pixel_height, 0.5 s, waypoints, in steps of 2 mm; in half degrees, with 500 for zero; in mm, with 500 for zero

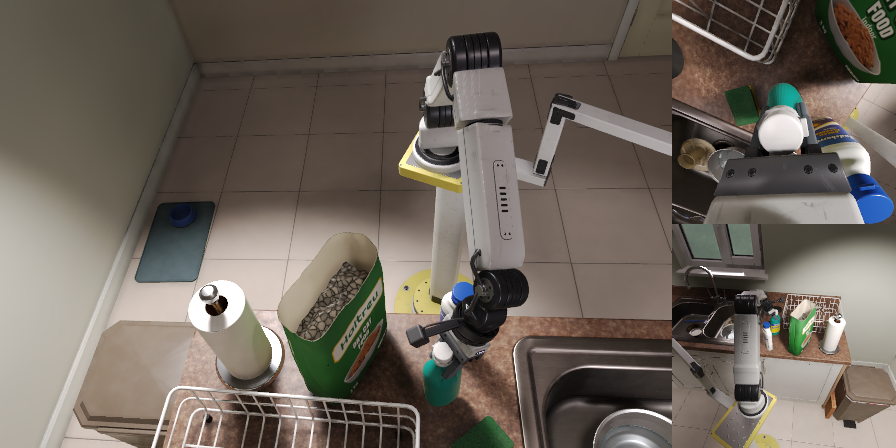R 82 816 317, -39 90 -19, -45 -1 89, 27. Camera 1907, -9 80 60, 99 11 0

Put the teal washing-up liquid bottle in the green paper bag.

R419309630500480503494
